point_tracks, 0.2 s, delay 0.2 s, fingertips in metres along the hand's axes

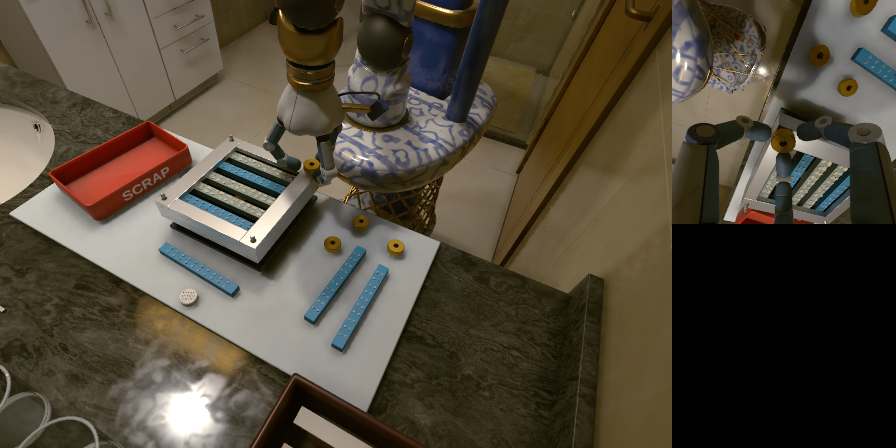R -38 -85 588, -4 64 77, -56 62 -55, 32, tips 0 -24 132, 21 12 133, -21 12 133. Camera 481, 4 -64 -77
0: (310.1, 100.0, 0.496)
1: (320.5, 159.9, 0.602)
2: (300.7, 177.7, 0.574)
3 thumb: (0.000, -0.024, 0.132)
4 index: (0.021, 0.012, 0.133)
5 middle: (-0.021, 0.012, 0.133)

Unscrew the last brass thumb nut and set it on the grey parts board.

0: (310.3, 100.1, 0.496)
1: (327.2, 168.9, 0.589)
2: (294.1, 168.5, 0.587)
3 thumb: (0.000, -0.023, 0.132)
4 index: (0.020, 0.011, 0.133)
